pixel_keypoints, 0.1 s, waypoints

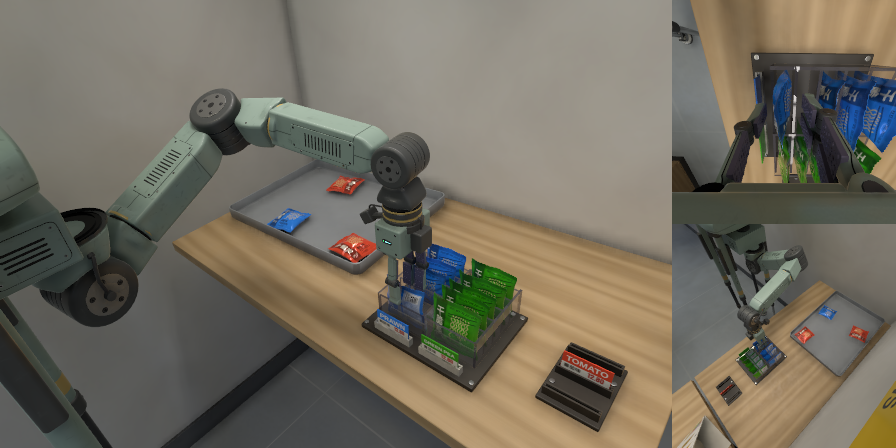R 124 112 779, 11 84 53, 69 -45 57, 44. Base. Camera 1438, -12 -84 -53

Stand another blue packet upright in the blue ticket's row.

R565509502563598515572586489 B500500500
